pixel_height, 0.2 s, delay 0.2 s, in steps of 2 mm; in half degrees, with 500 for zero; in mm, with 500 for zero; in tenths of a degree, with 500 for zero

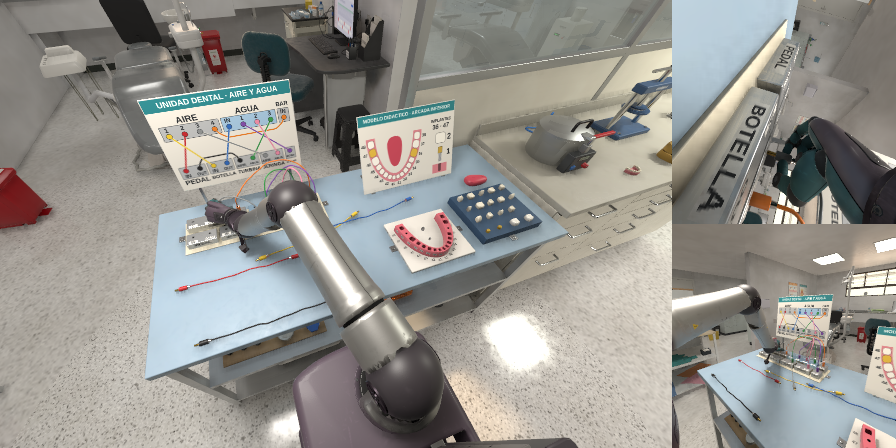R -421 729 683, -19 40 90, -98 -8 -17, 1, tips 19 35 106, 19 57 107, 7 45 62, -11 44 55, -23 42 51. Base. Camera 1605, 0 77 64, 100 0 0

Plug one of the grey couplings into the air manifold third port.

R220205441504501501499t501509496i501492496m500501499r500500500l501500499 B500500500
